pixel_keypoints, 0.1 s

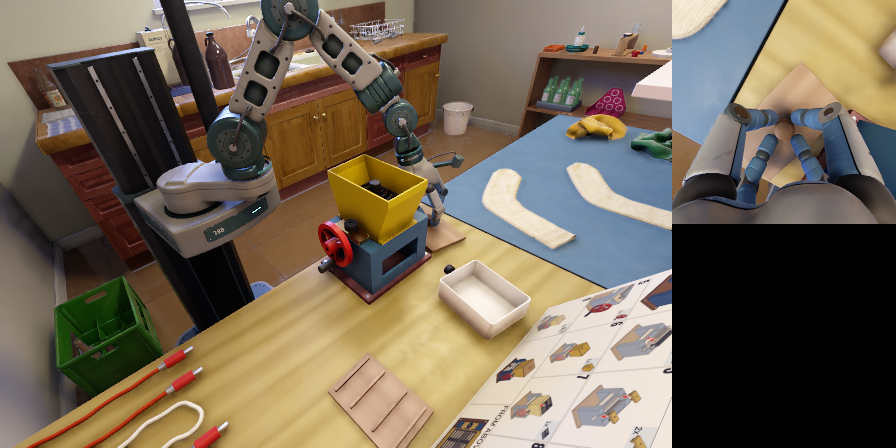R 231 -19 795, 37 80 47, -86 49 -16, 32, tips 0 -24 158, 26 0 158, 0 27 158, -26 0 157. Base. Camera 524, -10 -80 -60

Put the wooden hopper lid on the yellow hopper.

R578426500596481499583493501t500506500i494500500m500494500r505500500 B500500500
